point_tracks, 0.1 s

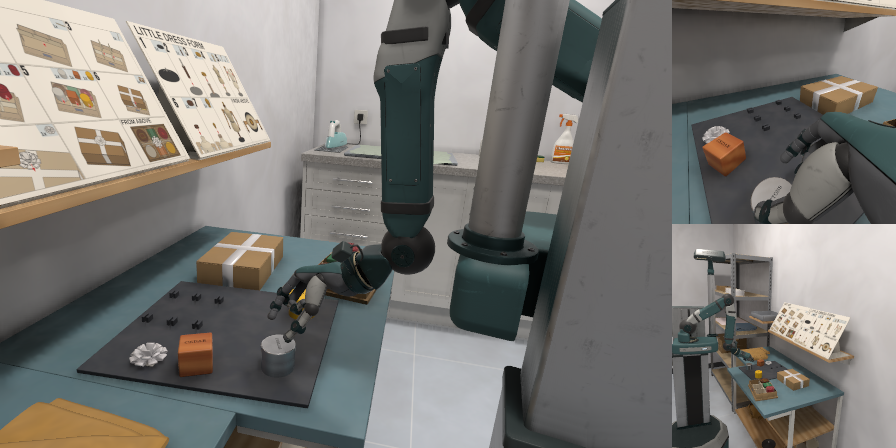R -87 157 658, -60 79 -8, -49 -29 83, 34, tips 15 13 125, 15 80 125, 6 44 74. Base. Camera 439, 6 -95 -30
0: (326.3, 261.3, 0.668)
1: (287.4, 329.7, 0.636)
2: (274.7, 313.4, 0.681)
3: (0.015, 0.013, 0.125)
4: (0.015, 0.080, 0.125)
5: (0.006, 0.044, 0.074)
base: (0.000, 0.000, 0.000)

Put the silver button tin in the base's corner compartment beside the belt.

0: (326.0, 265.1, 0.669)
1: (287.9, 334.6, 0.635)
2: (273.8, 316.3, 0.684)
3: (0.015, 0.007, 0.125)
4: (0.015, 0.086, 0.125)
